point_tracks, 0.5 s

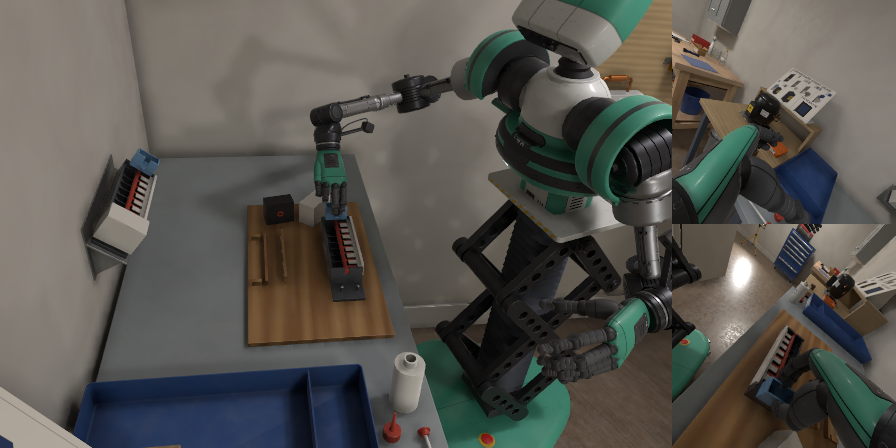R 0 -44 1401, -3 83 56, 14 56 -82, 21, tips 15 28 124, 24 64 125, 6 64 125, -10 43 56, -22 42 51. L 299 147 805, -92 7 38, 31 -44 84, 96, tips 15 12 123, 21 -106 124, 4 -106 125, -13 -107 122, -28 -104 102. Base. Camera 866, 5 -82 -58
0: (336.6, 161.8, 1.334)
1: (333.8, 200.7, 1.418)
2: (336.2, 209.5, 1.384)
3: (0.015, 0.028, 0.124)
4: (0.024, 0.064, 0.125)
5: (0.006, 0.064, 0.125)
6: (-0.010, 0.043, 0.056)
7: (-0.022, 0.042, 0.051)
10: (641.8, 326.5, 0.760)
11: (546.3, 303.6, 0.854)
12: (546.3, 352.3, 0.756)
13: (0.015, 0.012, 0.123)
14: (0.021, -0.106, 0.124)
15: (0.004, -0.106, 0.125)
16: (-0.013, -0.107, 0.122)
17: (-0.028, -0.104, 0.102)
base: (0.000, 0.000, 0.000)

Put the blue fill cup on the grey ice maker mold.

0: (336.8, 158.1, 1.328)
1: (333.6, 196.3, 1.416)
2: (336.6, 207.4, 1.374)
3: (0.015, 0.021, 0.124)
4: (0.023, 0.071, 0.125)
5: (0.006, 0.071, 0.125)
6: (-0.010, 0.042, 0.057)
7: (-0.021, 0.041, 0.052)
